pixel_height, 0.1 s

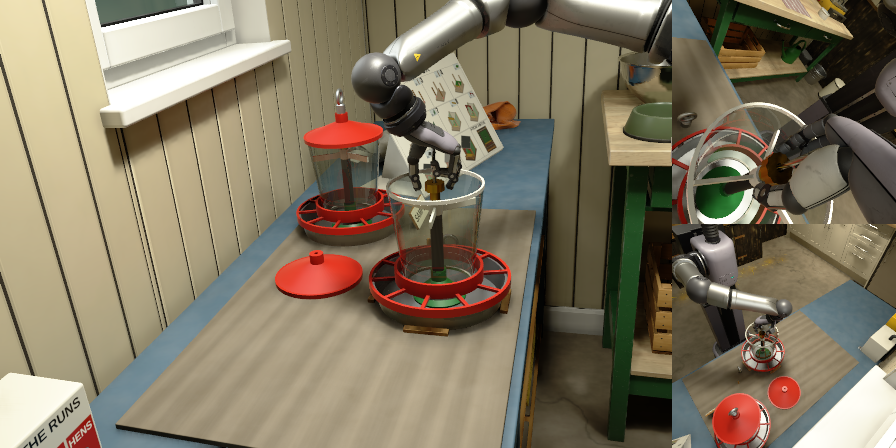R 120 356 973, -9 99 14, 100 8 5, 24, tips 13 14 104, 13 65 105, 5 37 62, -8 34 55. Base. Camera 569, -4 39 92, 100 10 0

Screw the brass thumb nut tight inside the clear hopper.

R434182214502424499500t501500500i500500500m500500500r500500500 B500500500
